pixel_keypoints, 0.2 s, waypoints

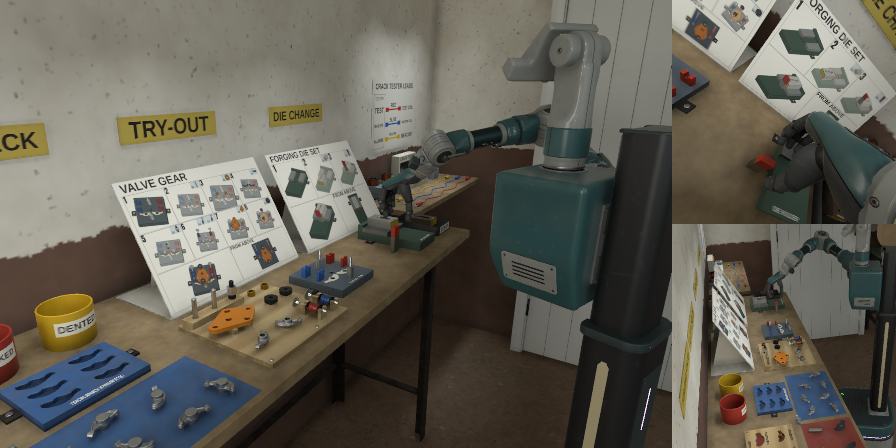R 163 -28 1320, -2 95 32, -83 -20 52, 51, tips 15 6 126, 21 71 125, 4 73 125, -13 71 122, -27 73 109. Base. Camera 1317, 0 -96 -29

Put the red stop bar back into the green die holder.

R561421496568487497548481494t500504498i500498500m500496500r500497500l500498500 B500500500
